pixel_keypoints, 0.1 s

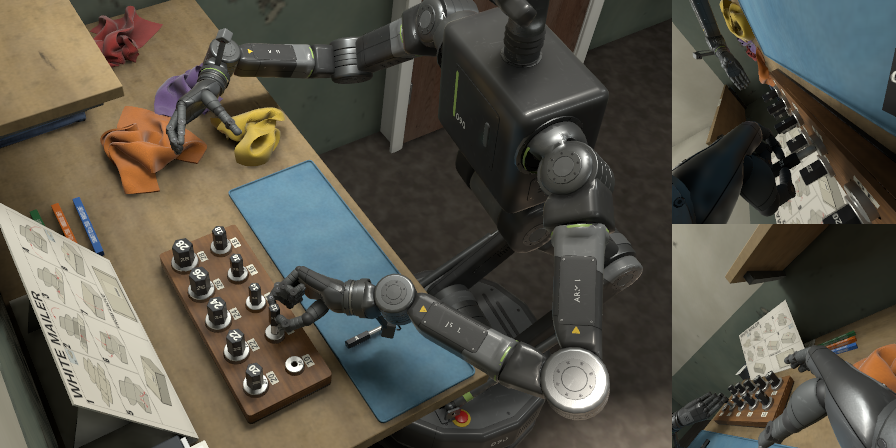R -250 -173 1556, 41 82 -39, -87 24 -42, 96, tips 15 -12 123, 21 106 124, 4 106 125, -13 107 122, -28 104 102. L -112 156 1348, -87 47 -11, 43 65 -62, 5, tips 17 -33 107, 18 -61 107, 6 -45 63, -10 -43 56, -22 -42 50. Base. Camera 1227, 3 -65 -76

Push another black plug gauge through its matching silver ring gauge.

L495588503437644504432631502t502493496i501507497m500500500r500500500l500500500 B500500500
